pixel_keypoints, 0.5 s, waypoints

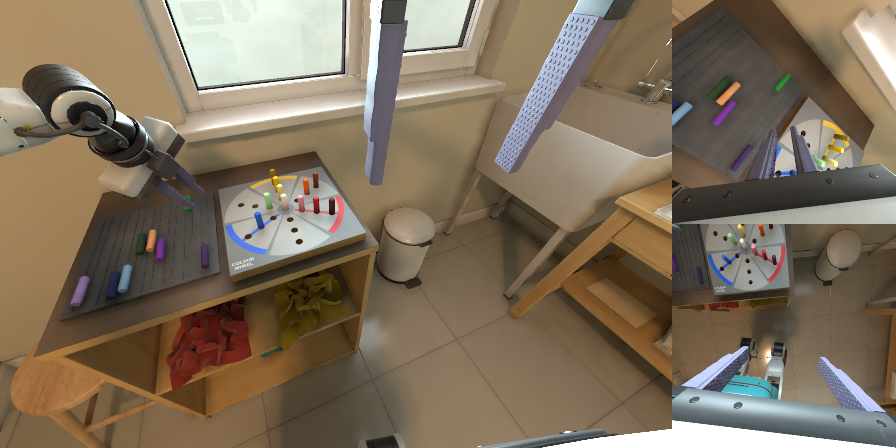R 105 -60 238, 0 71 71, 99 -10 11, 128. L -310 -59 533, -1 32 95, 32 -90 31, 24. Base. Camera 451, 0 -70 -71

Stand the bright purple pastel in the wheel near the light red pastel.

R666154505533416504677398503 L283520439326515454302526455 B500500500
